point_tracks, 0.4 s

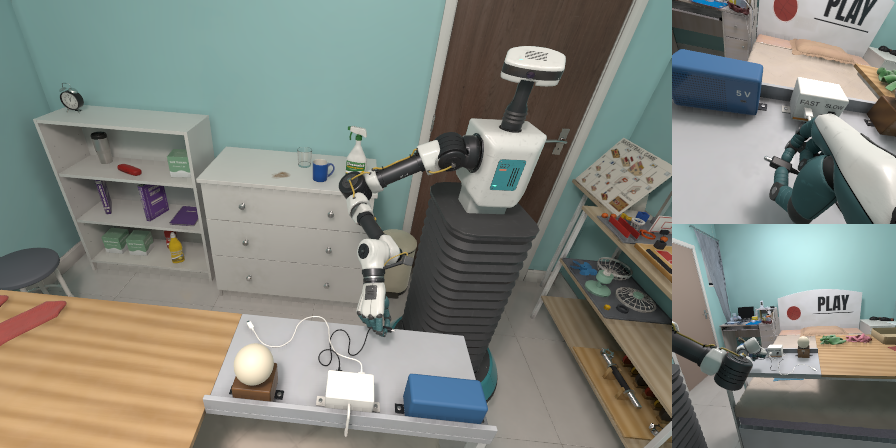R 137 297 996, 30 90 32, -38 42 -83, 0, tips 19 35 107, 19 57 108, 6 45 63, -10 43 55, -22 42 51. Base. Camera 842, 6 -84 -54
0: (373.0, 294.4, 0.957)
1: (385.6, 328.3, 1.004)
2: (383.7, 333.2, 0.987)
3: (0.019, 0.035, 0.107)
4: (0.019, 0.057, 0.108)
5: (0.006, 0.045, 0.063)
6: (-0.010, 0.043, 0.055)
7: (-0.022, 0.042, 0.051)
base: (0.000, 0.000, 0.000)

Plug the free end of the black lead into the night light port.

0: (371.1, 288.6, 0.973)
1: (381.2, 328.2, 0.998)
2: (375.9, 331.2, 0.986)
3: (0.021, 0.061, 0.086)
4: (0.024, 0.032, 0.086)
5: (0.006, 0.044, 0.063)
6: (-0.010, 0.043, 0.056)
7: (-0.021, 0.041, 0.052)
